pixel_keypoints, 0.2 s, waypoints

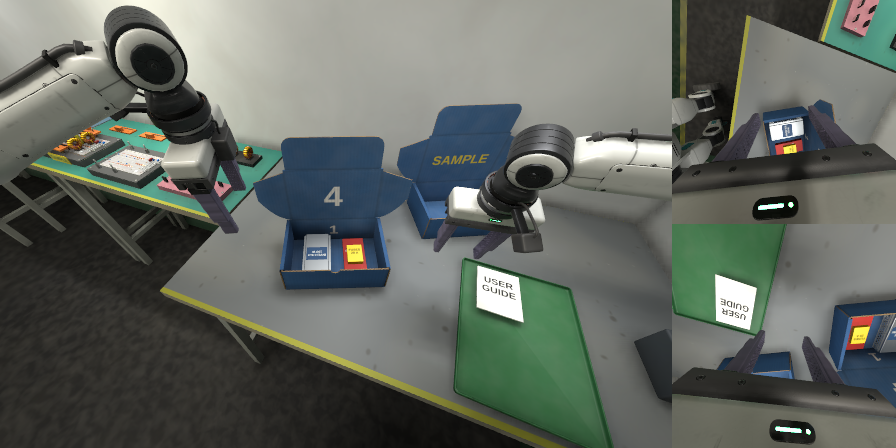R 257 51 524, 5 51 86, -98 -16 15, 70. L -193 -36 470, 0 54 84, -6 -84 54, 90. Base. Head 0 47. Camera 562, 0 -68 -73

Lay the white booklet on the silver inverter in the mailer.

R683509490673556488628541498 L371398500402438500393507500 B500500500
